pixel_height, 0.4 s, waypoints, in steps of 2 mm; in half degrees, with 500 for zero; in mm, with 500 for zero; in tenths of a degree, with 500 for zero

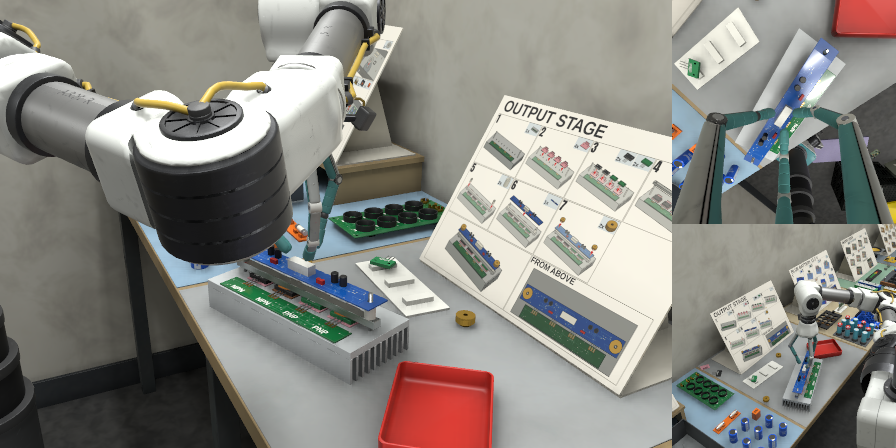R -44 343 802, 1 100 0, -67 1 -74, 31, tips 0 -22 200, 19 11 200, -19 11 199. Base. Camera 1246, 0 36 93, 100 0 0

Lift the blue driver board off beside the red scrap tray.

R298263438499503501501t500501500i499499500m501499500 B500500500
